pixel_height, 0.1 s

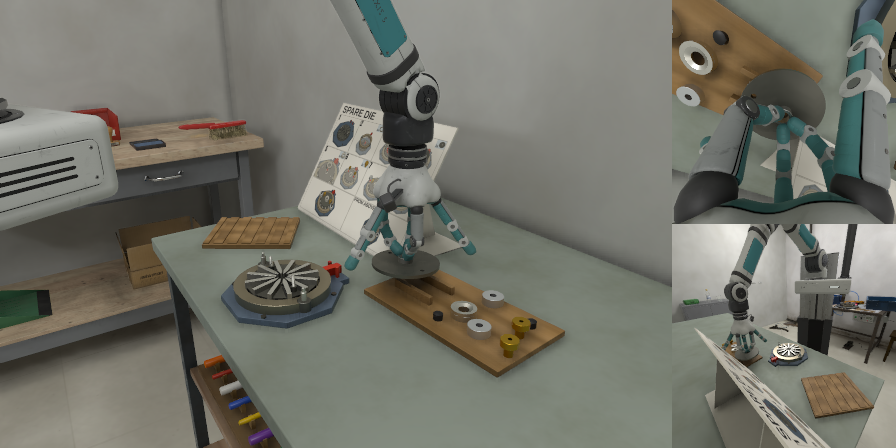R 106 359 765, 0 100 0, -22 0 97, 11, tips 0 -13 143, 101 -33 139, 6 11 144, -9 11 144, -101 -33 139. Base. Camera 433, -1 37 93, 100 3 0

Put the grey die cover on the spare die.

R374244086500504500489t500522483i500500500m488481485r514482485l503501501 B500500500
